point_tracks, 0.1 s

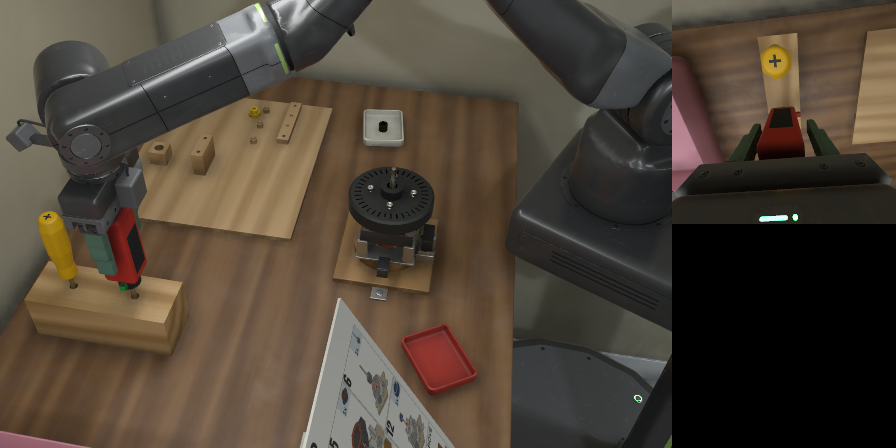R -262 23 921, 0 71 70, 19 -69 70, 64. Camera 1633, 1 -71 -70
0: (96.6, 166.0, 0.837)
1: (104.0, 267.3, 0.892)
2: (131.4, 218.4, 0.951)

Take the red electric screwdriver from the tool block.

0: (98.4, 172.2, 0.844)
1: (105.3, 272.5, 0.898)
2: (132.5, 223.6, 0.957)
